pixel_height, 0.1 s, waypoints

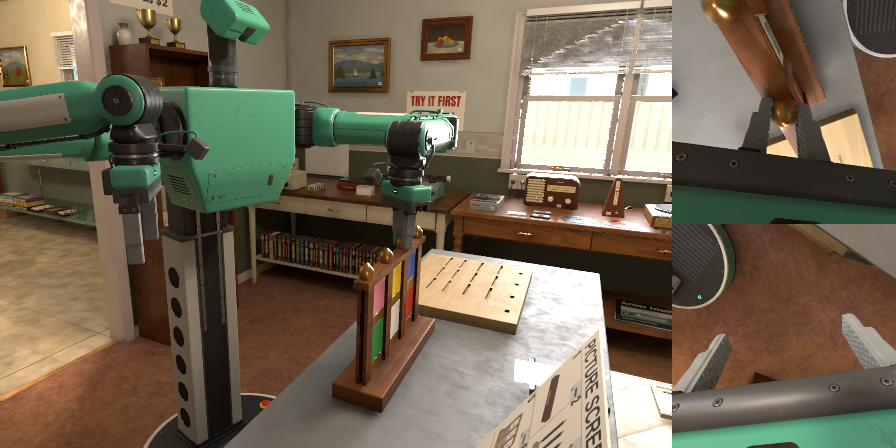R -289 207 671, 0 100 0, 20 0 -98, 110. L 142 275 921, 0 100 0, -46 0 89, 24. Base. Camera 527, 0 25 97, 100 -1 0

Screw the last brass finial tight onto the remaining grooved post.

R144241321500500500500 L402240253500606500476 B500500500
